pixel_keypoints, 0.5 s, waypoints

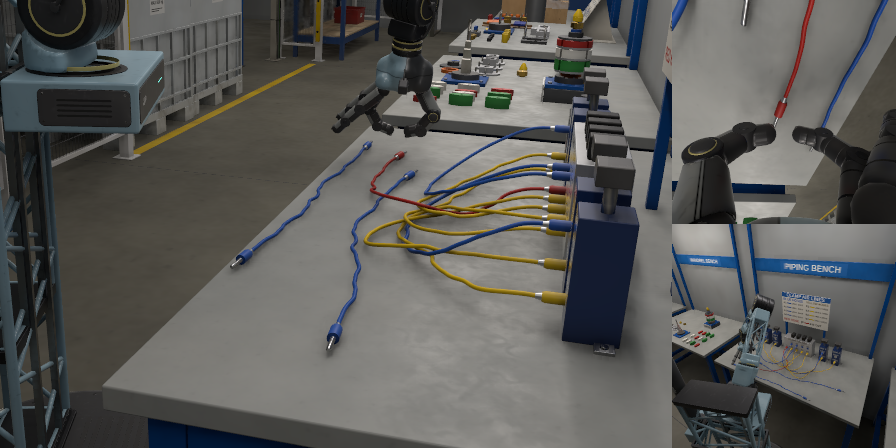R 130 -188 1755, -5 86 51, -99 -12 11, 19, tips 0 -22 158, 30 125 157, 0 20 160, -30 125 157. Base. Camera 1293, 4 -94 -33

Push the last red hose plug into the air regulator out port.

R565296504569378504553375503t500499500i500500500m500500500r500500500
